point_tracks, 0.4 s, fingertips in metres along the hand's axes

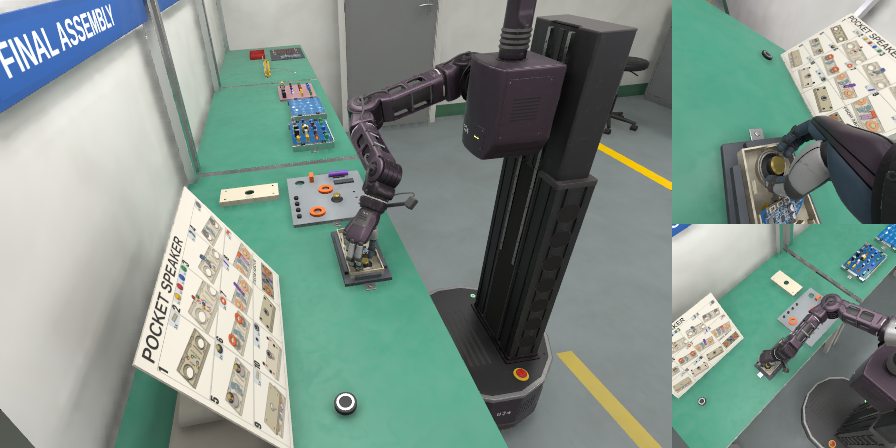R 65 81 940, 5 83 56, -64 46 -62, 32, tips 13 17 104, 19 62 105, 6 62 105, -8 34 55, -18 33 49. Base. Camera 624, -5 -83 -56
0: (362.6, 214.6, 0.873)
1: (369.8, 252.4, 0.956)
2: (356.5, 264.0, 0.924)
3 thumb: (0.013, 0.017, 0.104)
4 index: (0.019, 0.062, 0.105)
5 middle: (0.006, 0.062, 0.105)
6 ring: (-0.008, 0.034, 0.055)
7 little: (-0.018, 0.033, 0.049)
base: (0.000, 0.000, 0.000)

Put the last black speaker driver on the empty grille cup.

0: (357.9, 193.7, 0.887)
1: (365.5, 232.8, 0.970)
2: (351.9, 243.2, 0.939)
4 index: (0.019, 0.061, 0.105)
7 little: (-0.018, 0.033, 0.050)
